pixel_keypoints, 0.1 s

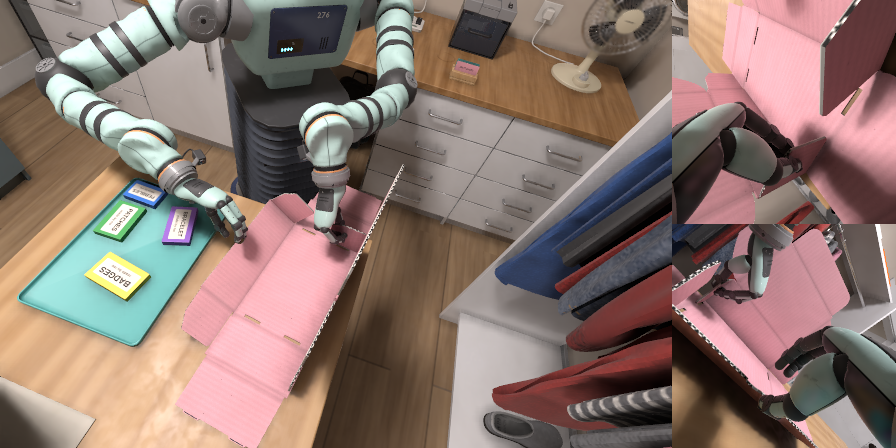R -186 17 615, 28 84 47, 78 8 -62, 32, tips 13 17 104, 18 62 105, 3 63 105. L 8 16 672, 40 48 78, 36 -86 35, 0, tips 13 -32 104, 17 -42 105, 4 -42 105. Base. Camera 1439, 14 -58 -80

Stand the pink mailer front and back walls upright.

R373447527395530521410534528t500503500i500499500m500499500 L476464503505505503501519504t505469483i498524486m500504497 B500500500
